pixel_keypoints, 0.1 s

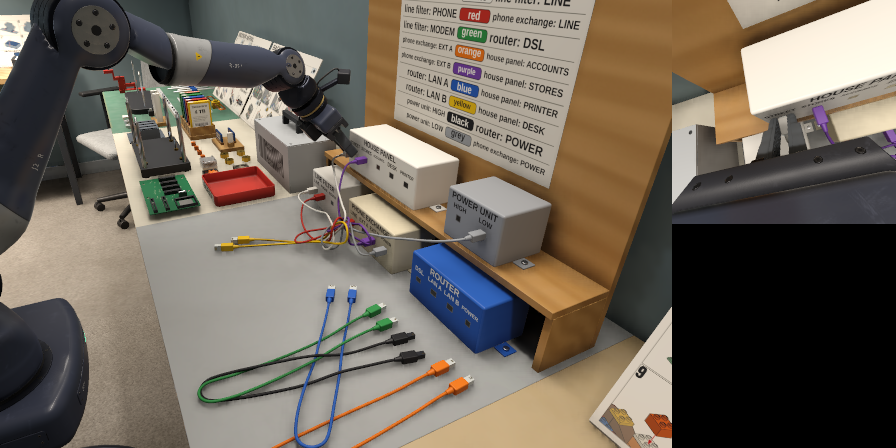R 27 -159 979, 57 55 61, 44 43 -79, 13. Base. Camera 486, 1 -88 -48

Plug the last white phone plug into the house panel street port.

R479328501510383498516389503 B500500500
